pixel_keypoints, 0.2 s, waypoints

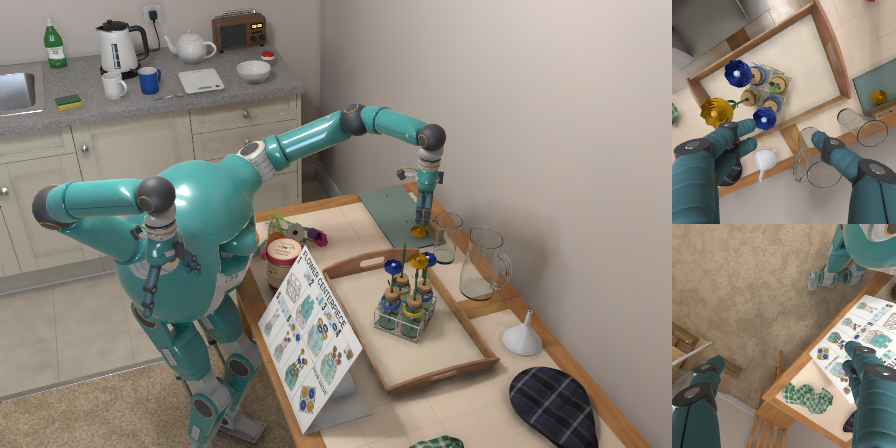R -342 134 1403, -2 80 59, 46 -52 72, 126, tips 0 -75 146, 12 74 147, -12 74 147. L 245 -33 1890, -2 82 58, 17 -56 81, 59, tips 0 39 145, 12 -38 147, -12 -37 146. Base. Camera 1454, 2 -80 -59

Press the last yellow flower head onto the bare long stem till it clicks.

R328527500 L591408521587449522586475519t500500500i500499500m500500500
